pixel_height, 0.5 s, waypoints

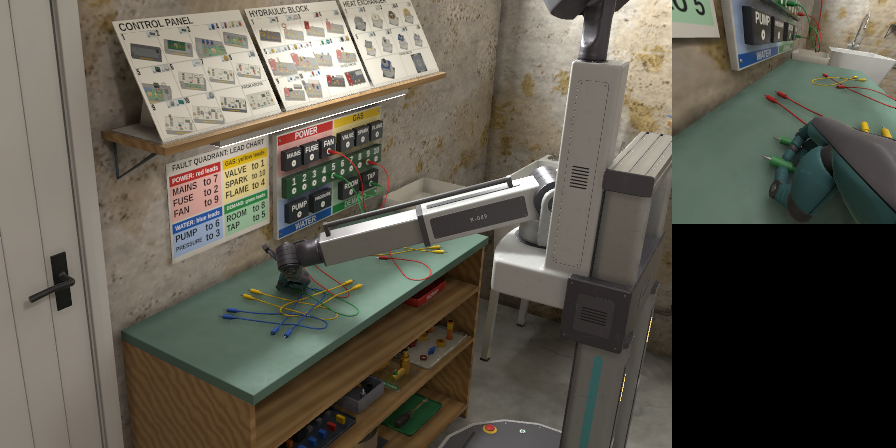R -138 1028 2051, -40 87 30, 63 3 78, 0, tips 19 36 105, 19 57 103, 7 33 78, -8 29 71, -16 31 62. Base. Camera 1027, 1 37 93, 100 -2 0

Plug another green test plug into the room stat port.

R289265078517500508500t499502497i500496498m500500494r500499495l500500498 B500500500
